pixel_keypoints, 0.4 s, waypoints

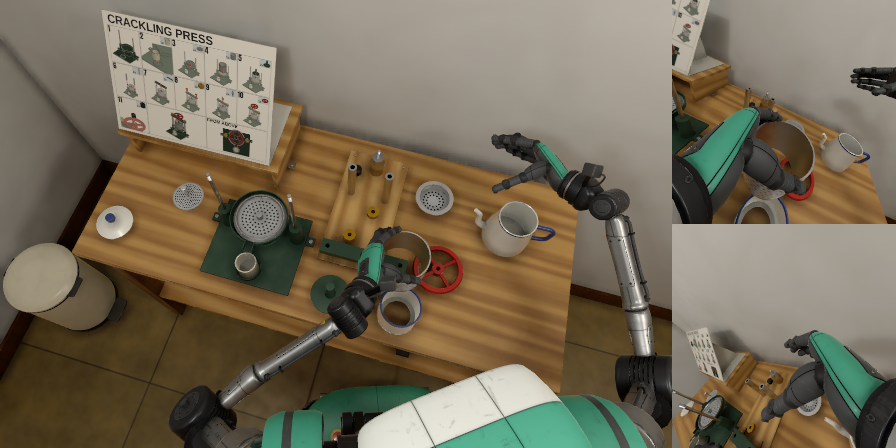R 336 -126 1011, -90 6 44, 13 -91 39, 96, tips 15 -12 123, 21 106 124, 4 106 125, -13 107 122, -28 104 102. L 150 70 1038, 78 0 62, 30 87 -38, 96, tips 15 9 123, 21 -110 122, 4 -110 124, -13 -109 120, -28 -103 103. Base. Camera 1202, 0 -40 -92

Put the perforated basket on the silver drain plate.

R723398500 L458547499512547519479495508t498468502i499523505m501514502r502512503l500500500 B500500500
